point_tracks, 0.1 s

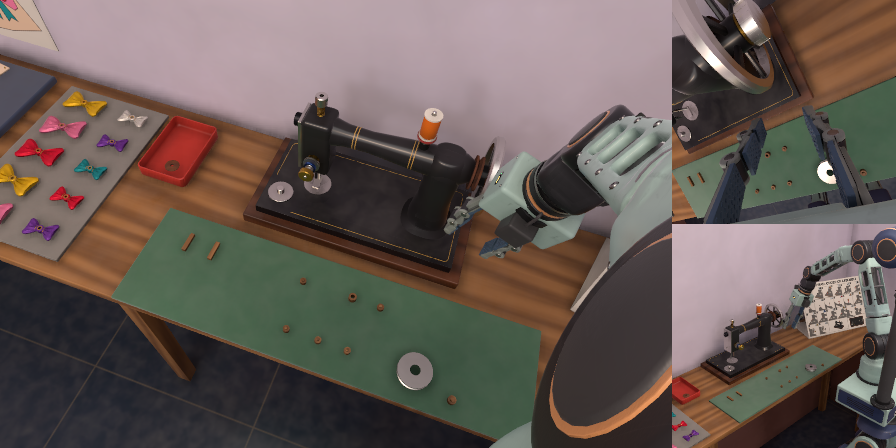R 201 16 682, -17 27 95, 82 57 -2, 51. Base. Camera 750, 6 -54 -84
0: (517.6, 209.2, 0.568)
1: (452.9, 220.2, 0.682)
2: (493.3, 248.0, 0.681)
base: (0.000, 0.000, 0.000)

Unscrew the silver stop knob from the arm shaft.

0: (556.0, 216.0, 0.565)
1: (479.1, 222.7, 0.675)
2: (514.9, 256.3, 0.676)
